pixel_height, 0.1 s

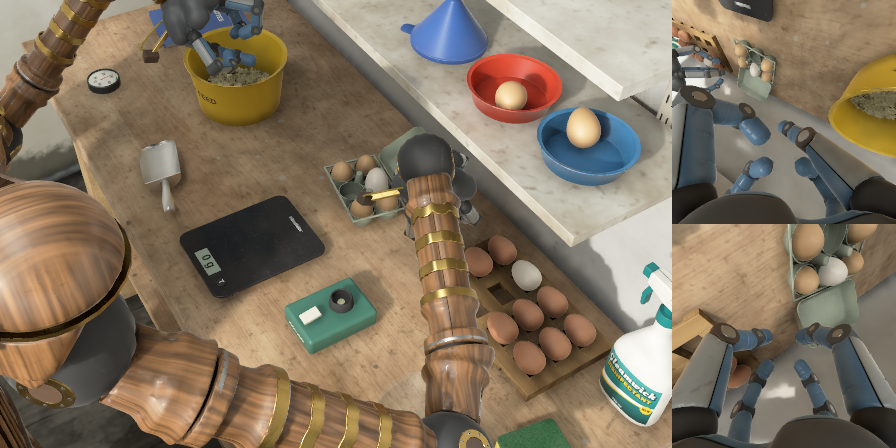R 188 1022 1014, 19 82 54, 55 -55 63, 52, tips 0 -36 179, 36 0 179, 0 36 179, -36 0 178. L -151 897 1256, 71 70 -5, -70 71 5, 15, tips 0 0 179, 35 0 132, 0 -34 132, -34 0 132. Camera 1122, 1 73 68, 100 -1 0

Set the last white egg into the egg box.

R459218098497498497501t500500500i500500500m500500500r500500500 L248056225500500500499t500499500i500500500m500500500r500500500
